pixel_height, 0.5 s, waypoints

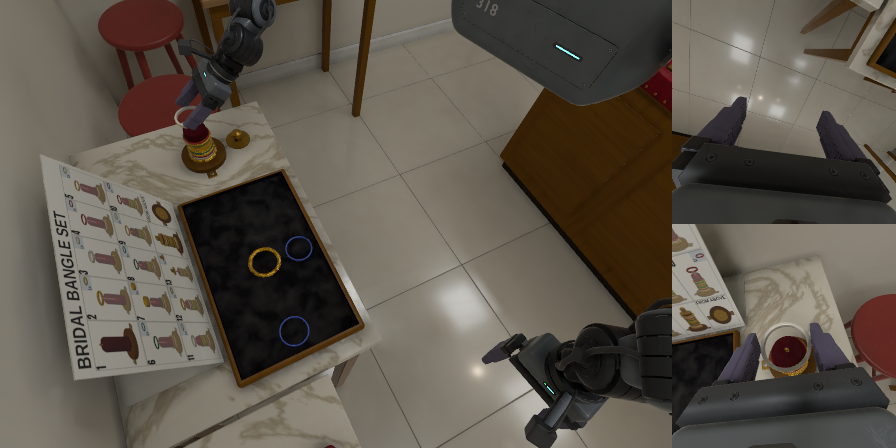R -317 669 666, -69 66 -31, -41 0 91, 67. L 302 601 68, -5 100 1, -59 -3 81, 94. Base. Camera 829, 4 87 49, 100 -5 0

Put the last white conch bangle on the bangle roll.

R190119137500500500495 L517384228 B500500500
